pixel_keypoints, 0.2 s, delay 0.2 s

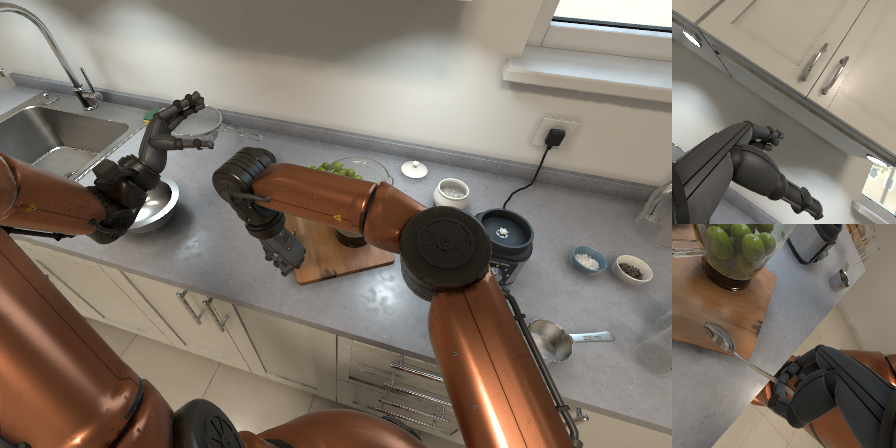R -109 82 651, -38 59 71, 89 45 9, 0, tips 15 32 90, 16 41 91, 5 38 53, -8 36 47. L -224 -172 559, 94 -32 10, 34 89 -32, 81, tips 13 10 103, 18 -89 104, 3 -89 105, -11 -90 102. Camera 660, 0 -66 -76

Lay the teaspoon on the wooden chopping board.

R473510594452552589464556595t502510495i502489492r500500500 L294377500
